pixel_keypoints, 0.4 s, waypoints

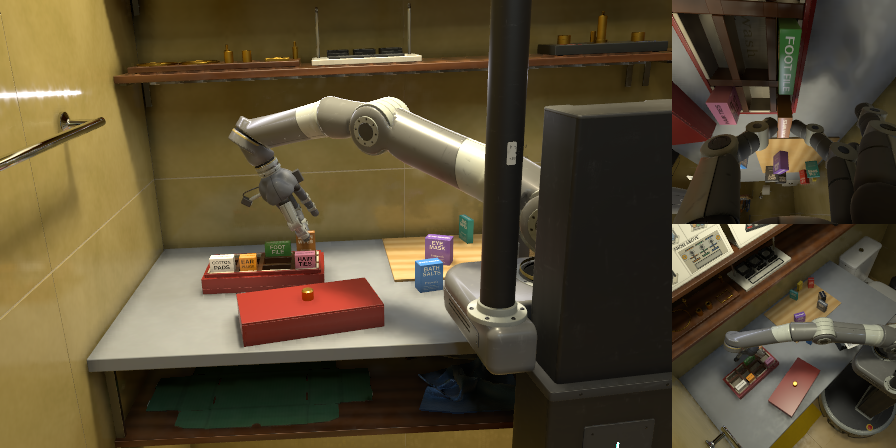R -83 16 1557, 45 83 34, -3 -36 93, 14, tips 0 -20 175, 30 100 174, 0 18 177, -30 105 172. Camera 606, -4 -95 -31

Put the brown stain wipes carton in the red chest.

R446462505468523509467518501t500503499i500500500m500494498r500500500
